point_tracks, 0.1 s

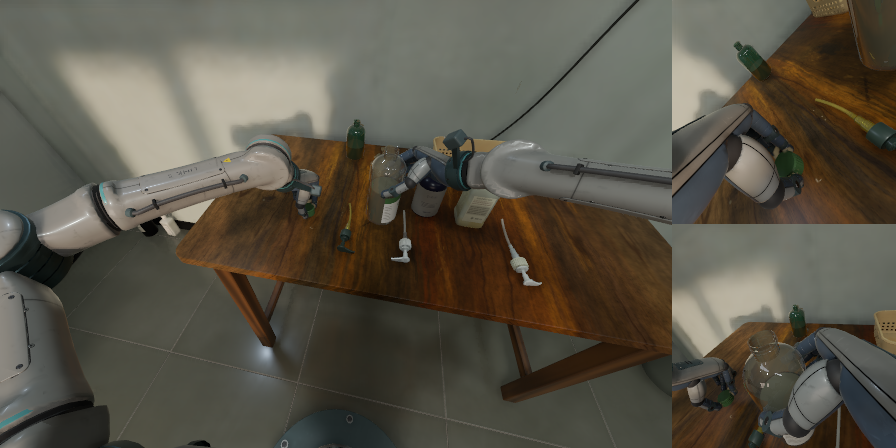R 107 -92 529, -76 37 53, 11 -74 67, 64, tips 15 8 123, 21 88 123, 4 85 123, -13 82 120, -28 83 106. L -67 -42 643, 0 68 73, -35 68 -64, 26, tips 15 -22 122, 21 -63 123, 4 -64 123, -13 -57 120, -27 -58 108. Camera 493, 0 -68 -73
0: (443.1, 148.5, 0.466)
1: (386.7, 192.0, 0.501)
2: (385.6, 167.0, 0.557)
3: (0.015, 0.008, 0.123)
4: (0.021, 0.088, 0.123)
5: (0.004, 0.085, 0.123)
6: (-0.013, 0.082, 0.120)
7: (-0.028, 0.083, 0.106)
10: (304.1, 166.1, 0.555)
11: (304.6, 212.3, 0.628)
12: (312.2, 200.5, 0.658)
13: (0.015, -0.022, 0.122)
14: (0.021, -0.063, 0.123)
15: (0.004, -0.064, 0.123)
16: (-0.013, -0.057, 0.120)
17: (-0.027, -0.058, 0.108)

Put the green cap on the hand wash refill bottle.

0: (443.7, 148.1, 0.465)
1: (387.1, 189.3, 0.505)
2: (386.1, 168.6, 0.551)
3: (0.019, 0.056, 0.106)
4: (0.021, 0.064, 0.123)
5: (0.004, 0.068, 0.120)
6: (-0.012, 0.076, 0.119)
10: (312.2, 149.4, 0.519)
11: (313.9, 198.5, 0.597)
12: (317.5, 190.2, 0.617)
13: (0.016, -0.037, 0.118)
14: (0.020, -0.056, 0.122)
15: (0.005, -0.060, 0.122)
16: (-0.013, -0.056, 0.120)
